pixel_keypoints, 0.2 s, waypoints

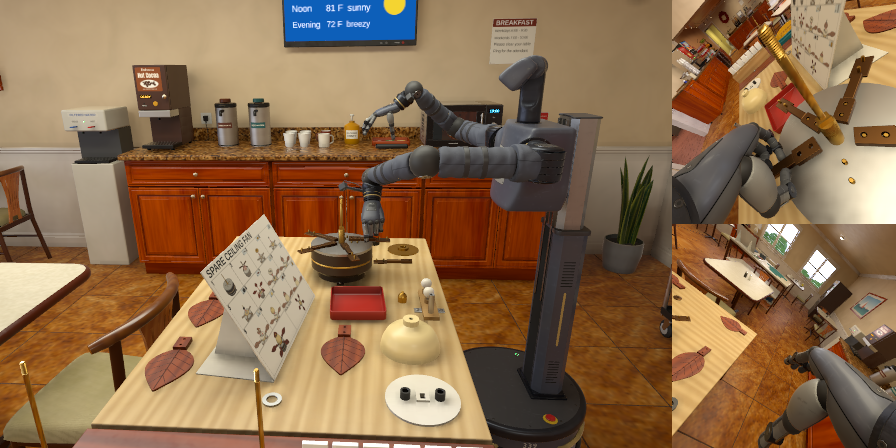R 178 -367 1913, -16 93 32, -99 -17 1, 96, tips 15 -12 123, 21 106 124, 4 106 125, -13 107 122, -28 104 102. L 106 59 1580, 1 95 32, 6 -32 95, 4, tips 18 -33 106, 19 -59 108, 7 -45 63, -10 -42 56, -22 -42 51. Base. Camera 1437, -1 -95 -32

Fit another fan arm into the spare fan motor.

R547322500 L530476501530524498530527504t500495497i501508496m500500500r500500500l500500500 B500500500
